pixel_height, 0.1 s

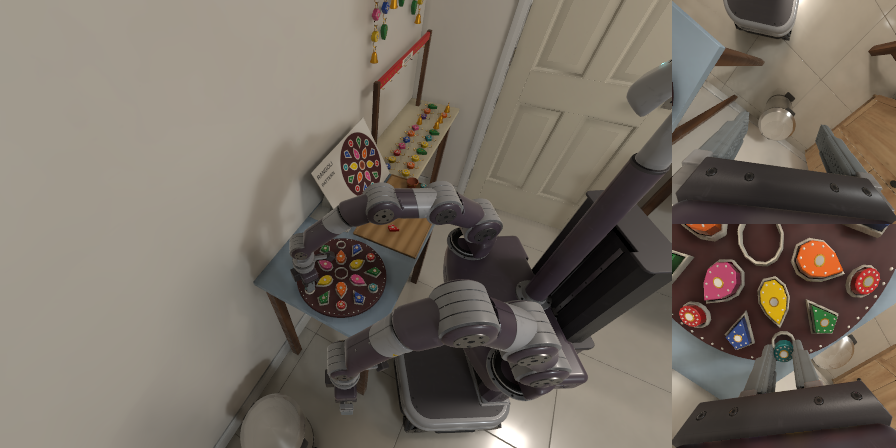R -142 972 558, -1 100 0, 49 1 -87, 26. L -16 896 210, 0 100 0, 2 0 -100, 94. Base. Camera 1030, -4 76 65, 100 5 0

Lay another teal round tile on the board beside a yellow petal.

R307284055500518500474 L345387134500500500500 B500500500
